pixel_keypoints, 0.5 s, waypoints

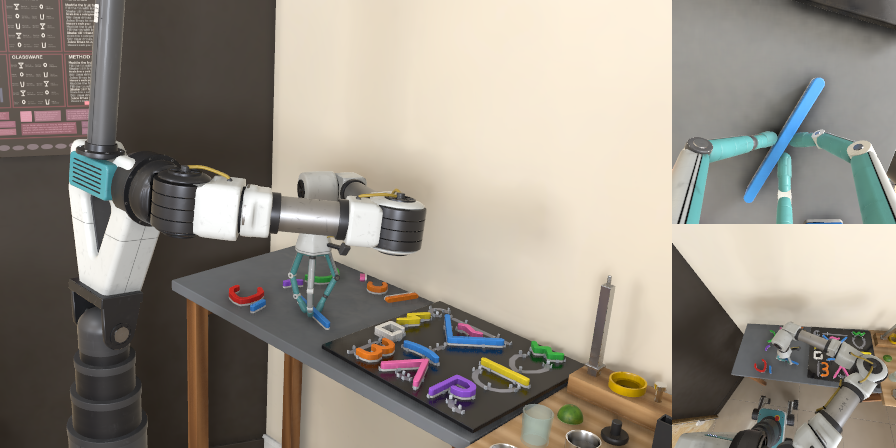R -56 198 1942, -5 94 33, -89 11 -43, 16, tips 0 -15 200, 10 7 200, -13 8 199. Base. Camera 833, 5 -94 -32

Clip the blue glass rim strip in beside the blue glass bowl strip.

R478544497481615496471618498t500520492i478485489m521486490 B500500500
